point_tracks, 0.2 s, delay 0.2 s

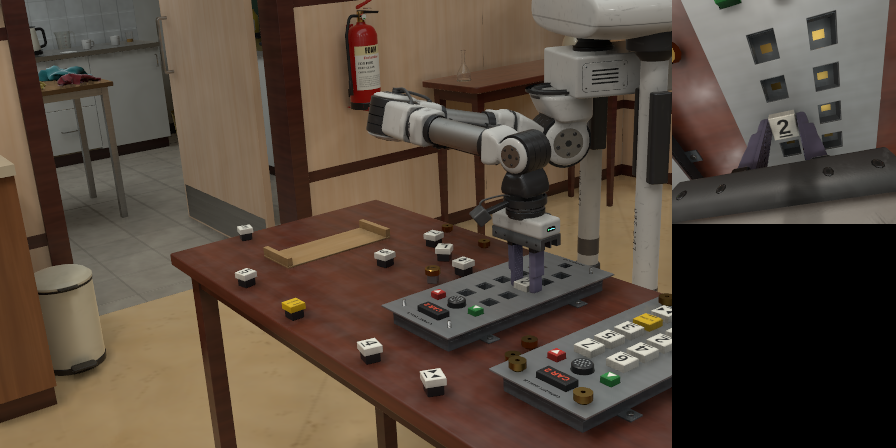R 320 97 1393, 8 95 31, -54 -22 81, 32. Base. Camera 585, -8 -95 -30
0: (524.4, 212.6, 1.357)
1: (536.8, 284.8, 1.372)
2: (514.1, 276.3, 1.415)
base: (0.000, 0.000, 0.000)

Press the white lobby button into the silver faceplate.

0: (524.5, 208.6, 1.354)
1: (538.3, 281.4, 1.367)
2: (512.7, 272.0, 1.415)
